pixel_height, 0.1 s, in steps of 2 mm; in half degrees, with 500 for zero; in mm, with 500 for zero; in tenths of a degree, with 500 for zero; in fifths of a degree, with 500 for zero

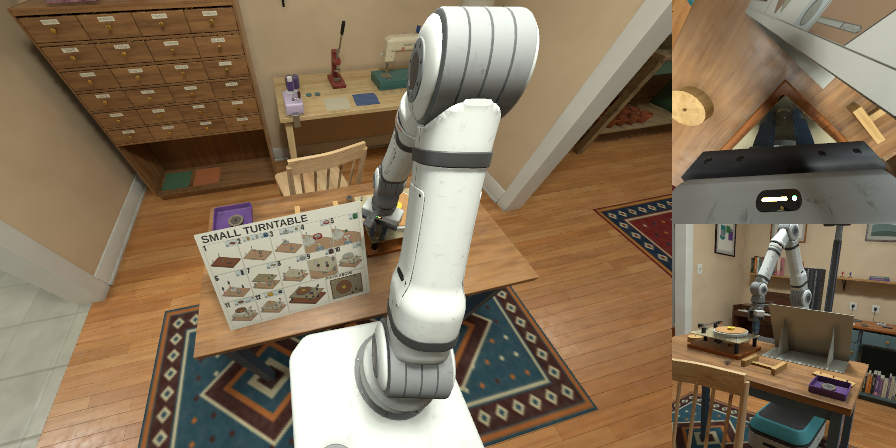R 132 640 471, 0 100 0, -88 0 48, 24. Base. Head -11 51. Camera 1546, 0 78 62, 100 0 0

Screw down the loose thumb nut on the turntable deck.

R377232453500537500493 B500500500
